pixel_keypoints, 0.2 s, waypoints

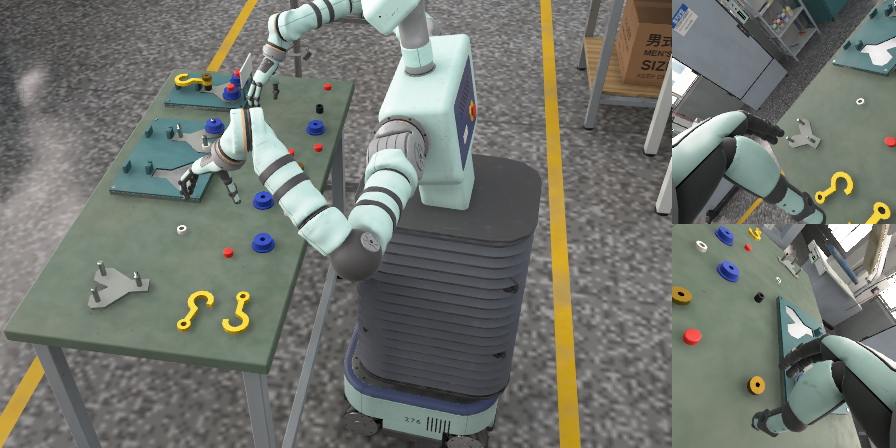R -189 -333 2067, 1 75 67, -68 49 -54, 54, tips 13 6 105, 17 72 106, 3 73 105. L -239 -55 1481, 2 75 66, 96 16 -21, 81, tips 13 10 103, 18 -89 104, 3 -89 105. Base. Camera 2022, -2 -75 -66

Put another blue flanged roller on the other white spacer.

R449256503460304506444326500t500500500i500500500m500500500 L368381500 B500500500
